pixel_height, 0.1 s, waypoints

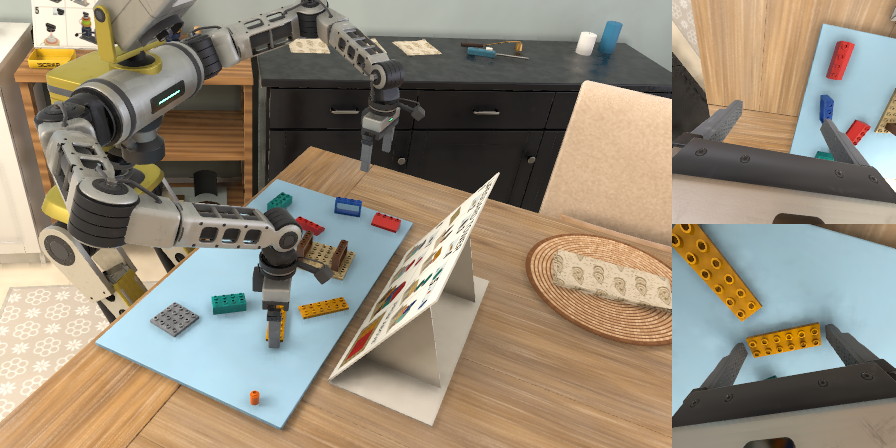R -46 813 824, 0 100 0, 0 0 -100, 110. L 156 706 1289, 0 100 0, -48 0 -88, 110. Base. Camera 835, 5 58 81, 100 -8 0

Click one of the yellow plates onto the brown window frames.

R276317022500501500475 L375155130 B500500500
